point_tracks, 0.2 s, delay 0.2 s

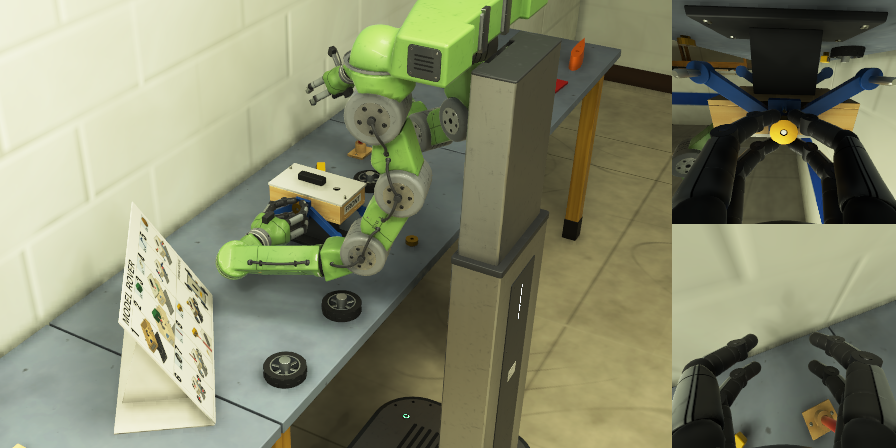R -38 -372 2698, -47 22 86, 79 -32 51, 57, tips 18 -36 146, 18 36 147, -18 37 147, -18 -37 146. L -93 -34 2262, 51 -45 73, -86 -27 44, 7, tips 19 11 145, 18 -12 145, -18 -12 146, -18 12 146. Base. Camera 1293, 0 -85 -53
0: (341.5, 77.0, 2.595)
1: (310.6, 95.3, 2.678)
2: (332.3, 88.5, 2.718)
3: (0.018, -0.036, 0.146)
4: (0.018, 0.036, 0.147)
5: (-0.018, 0.037, 0.147)
6: (-0.018, -0.037, 0.146)
10: (267.7, 231.8, 2.174)
11: (291.3, 207.2, 2.268)
12: (300.8, 210.2, 2.256)
13: (0.019, 0.011, 0.145)
14: (0.018, -0.012, 0.145)
15: (-0.018, -0.012, 0.146)
16: (-0.018, 0.012, 0.146)
base: (0.000, 0.000, 0.000)

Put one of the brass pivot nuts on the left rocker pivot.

0: (341.4, 77.1, 2.594)
1: (310.5, 95.4, 2.678)
2: (332.2, 88.6, 2.717)
6: (-0.018, -0.036, 0.146)
10: (266.9, 232.8, 2.171)
11: (291.5, 213.4, 2.271)
12: (299.3, 205.6, 2.246)
13: (0.019, 0.016, 0.145)
14: (0.018, -0.016, 0.145)
15: (-0.018, -0.014, 0.146)
16: (-0.018, 0.017, 0.146)
